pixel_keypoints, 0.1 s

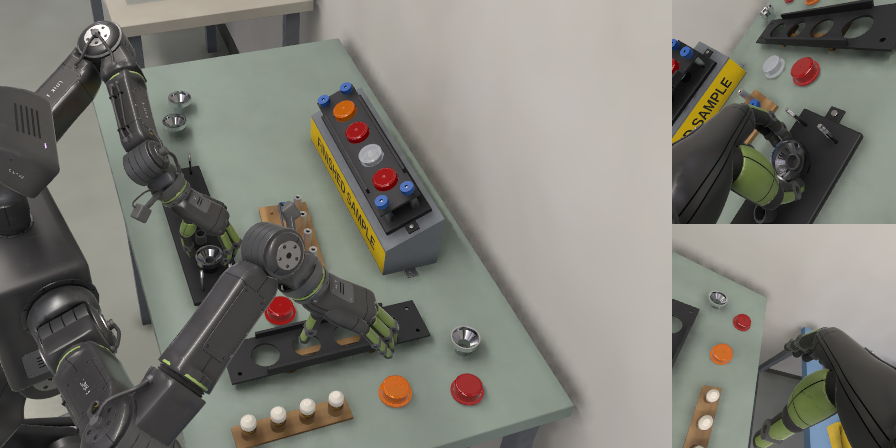R 14 165 1281, -5 72 70, 100 2 5, 96, tips 15 -12 123, 21 106 124, 4 106 125, -13 107 122, -28 104 102. L -240 58 1665, -4 72 69, -99 -14 8, 46, tips 15 -17 124, 24 -78 125, 6 -78 125, -10 -43 56, -22 -42 51. Base. Camera 1261, 5 -72 -70

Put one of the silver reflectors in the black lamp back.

R514585500 L369473499354539499391548499t500502500i500498500m500498500r500501500l501500500 B500500500
